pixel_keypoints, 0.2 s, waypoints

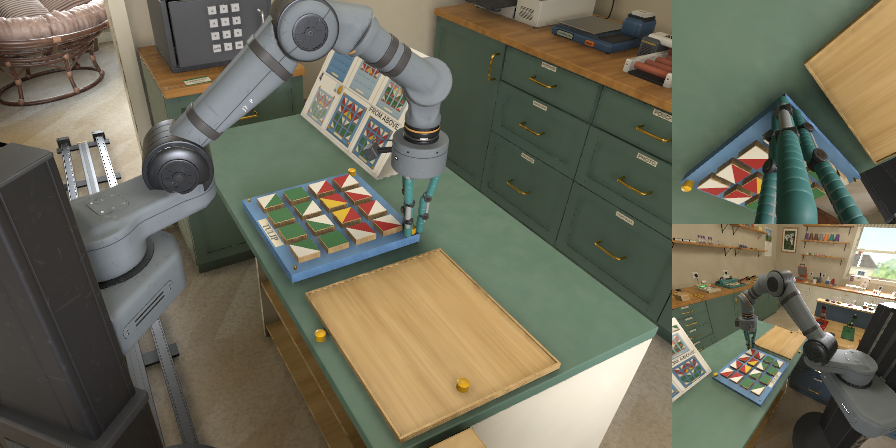R 152 4 1079, 0 81 59, 48 52 -71, 17. Base. Camera 671, 0 -81 -58

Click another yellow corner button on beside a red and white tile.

R579420497567488501582507492 B500500500
